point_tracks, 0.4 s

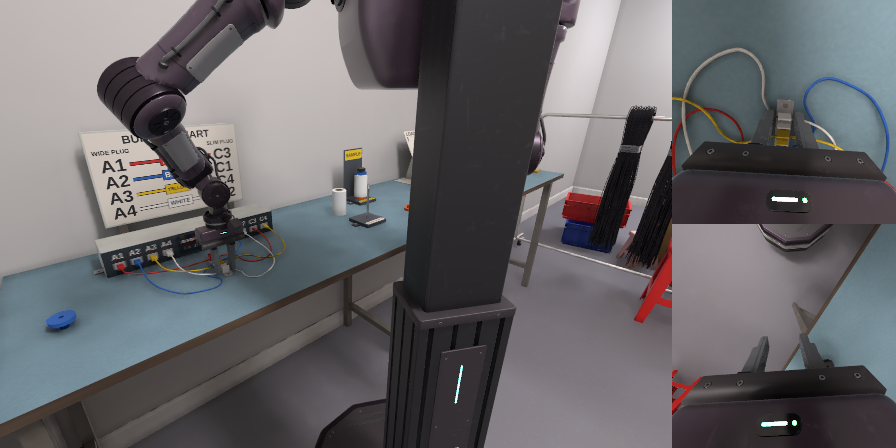R 428 -76 1089, 0 93 37, -95 -11 28, 44. L -298 115 889, 1 93 37, -76 25 -60, 29. Base. Camera 1230, -1 -93 -37
0: (470.0, 163.6, 1.046)
1: (475.0, 200.7, 1.080)
2: (454.4, 199.0, 1.098)
10: (218.0, 224.2, 0.845)
11: (215.3, 268.6, 0.875)
12: (232.9, 262.6, 0.904)
base: (0.000, 0.000, 0.000)

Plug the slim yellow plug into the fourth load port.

0: (469.8, 163.6, 1.046)
1: (474.9, 200.6, 1.081)
2: (454.3, 199.0, 1.099)
10: (214.0, 210.5, 0.828)
11: (211.6, 256.2, 0.857)
12: (229.5, 250.4, 0.888)
